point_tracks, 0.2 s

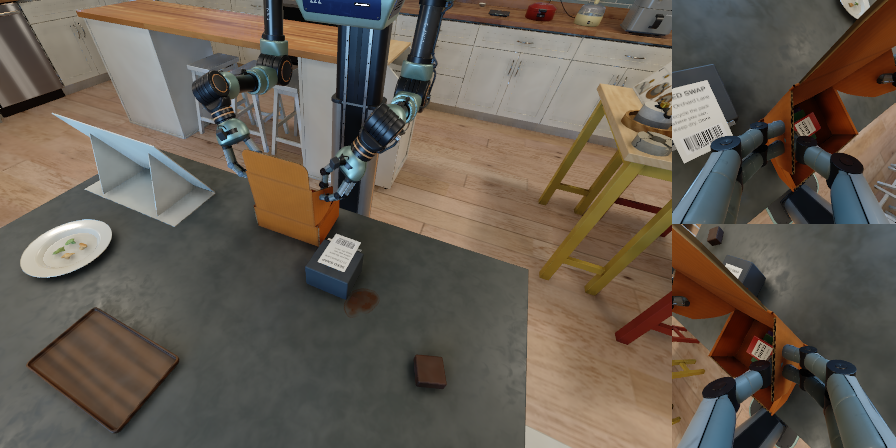R -242 -147 889, 36 88 31, -93 34 12, 0, tips 0 -10 145, 12 5 146, -12 5 145. L -28 -81 828, -58 59 56, -53 -80 29, 0, tips 0 9 145, 12 -6 146, -12 -6 145. Base. Camera 1469, 3 -72 -69
0: (230.2, 130.1, 0.852)
1: (252.9, 170.0, 0.887)
2: (246.6, 172.5, 0.890)
3: (0.000, -0.010, 0.145)
4: (0.012, 0.005, 0.146)
5: (-0.012, 0.005, 0.145)
10: (351.9, 160.3, 0.760)
11: (322.3, 189.4, 0.830)
12: (326.3, 195.2, 0.825)
13: (0.000, 0.009, 0.145)
14: (0.012, -0.006, 0.146)
15: (-0.012, -0.006, 0.145)
base: (0.000, 0.000, 0.000)

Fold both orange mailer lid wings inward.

0: (235.0, 130.6, 0.860)
1: (256.1, 170.7, 0.885)
2: (250.1, 173.1, 0.890)
3: (0.000, 0.015, 0.131)
4: (0.012, -0.012, 0.136)
5: (-0.012, -0.013, 0.137)
10: (350.4, 159.4, 0.772)
11: (319.0, 188.5, 0.834)
12: (323.6, 194.2, 0.830)
13: (0.000, -0.015, 0.131)
14: (0.012, 0.013, 0.136)
15: (-0.012, 0.012, 0.136)
